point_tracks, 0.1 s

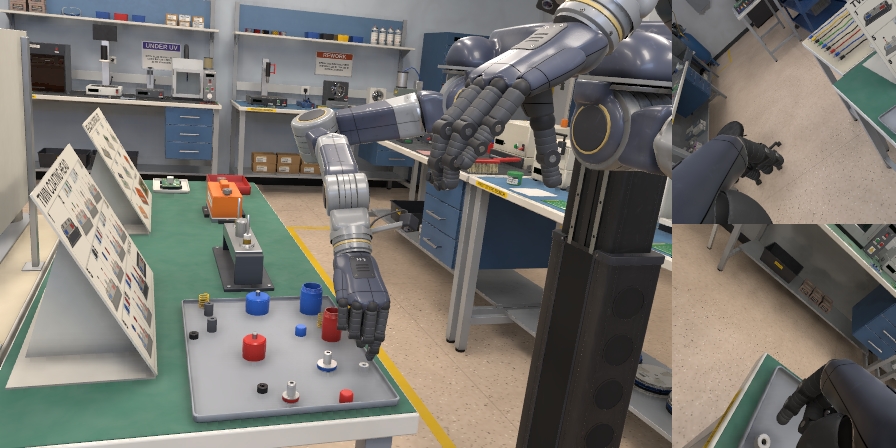R 45 183 918, -8 96 26, 27 27 -92, 14, tips 15 26 125, 15 66 125, 6 44 74, -10 41 66, -22 39 60. L 147 -46 558, -8 96 26, 96 0 28, 96, tips 15 12 123, 21 -106 124, 4 -106 125, -13 -107 122, -28 -104 102. Base. Camera 1314, 8 -96 -26
0: (372.5, 269.4, 0.887)
1: (361.5, 339.6, 0.933)
2: (368.6, 349.7, 0.902)
3: (0.015, 0.026, 0.125)
4: (0.015, 0.066, 0.125)
5: (0.006, 0.044, 0.074)
6: (-0.010, 0.041, 0.066)
7: (-0.022, 0.039, 0.060)
10: (516.1, 36.3, 0.527)
11: (550.3, 174.4, 0.575)
12: (438.2, 171.3, 0.542)
13: (0.015, 0.012, 0.123)
14: (0.021, -0.106, 0.124)
15: (0.004, -0.106, 0.125)
16: (-0.013, -0.107, 0.122)
17: (-0.028, -0.104, 0.102)
base: (0.000, 0.000, 0.000)

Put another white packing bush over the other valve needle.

0: (371.7, 274.1, 0.890)
1: (360.7, 343.8, 0.936)
2: (367.8, 354.1, 0.905)
7: (-0.021, 0.039, 0.059)
10: (516.0, 36.4, 0.527)
11: (550.4, 174.6, 0.574)
12: (438.2, 171.5, 0.541)
